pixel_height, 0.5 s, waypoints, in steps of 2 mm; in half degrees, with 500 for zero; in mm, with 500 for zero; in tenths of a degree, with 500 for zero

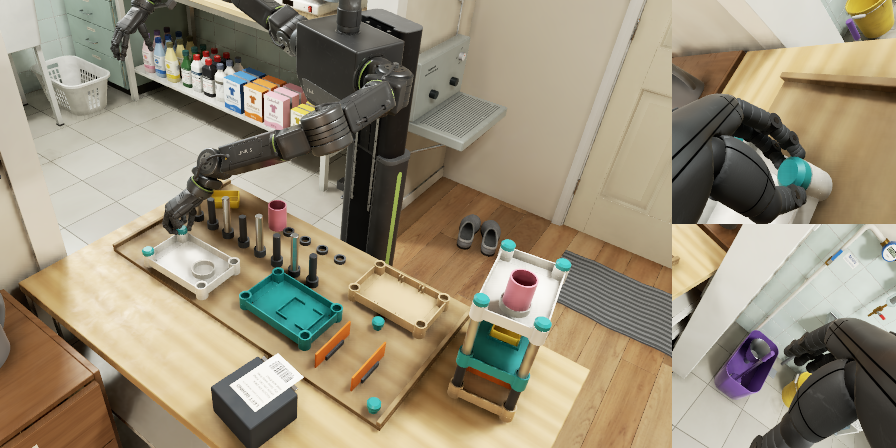R -524 625 1570, 0 100 0, -61 0 -79, 81, tips 13 -10 103, 18 89 104, 3 90 105, -11 90 102, -24 88 86. L -335 898 1134, 0 100 0, 92 1 39, 17, tips 10 -22 104, 24 -50 105, 6 -54 105, -9 -36 47, -19 -35 43. Base. Camera 1796, 3 61 80, 100 -6 0

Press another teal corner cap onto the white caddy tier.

R135052586500500500500 L181233440500500499485t509459477i492519491m498523488r500499499l500499500 B500500500
